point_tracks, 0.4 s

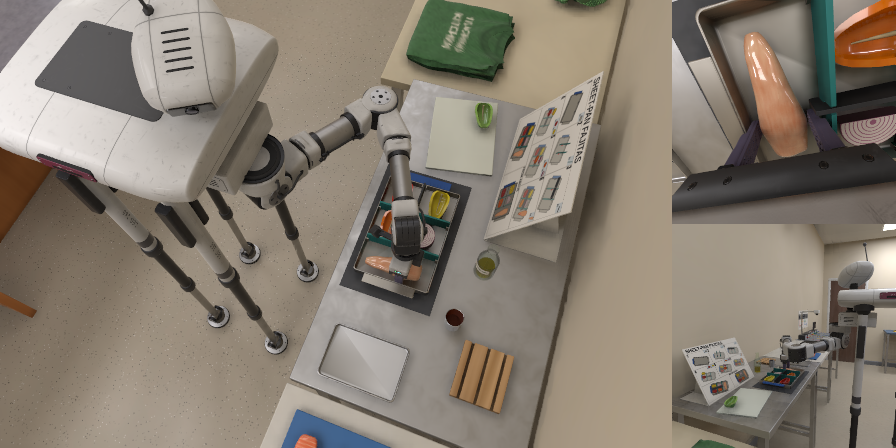R 178 116 1422, 7 44 89, 36 -85 39, 63. Base. Camera 1361, -8 -44 -90
0: (404.3, 248.8, 1.315)
1: (397.5, 281.0, 1.406)
2: (407.2, 253.2, 1.438)
base: (0.000, 0.000, 0.000)

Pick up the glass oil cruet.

0: (406.3, 241.3, 1.279)
1: (399.3, 274.7, 1.370)
2: (408.2, 246.0, 1.403)
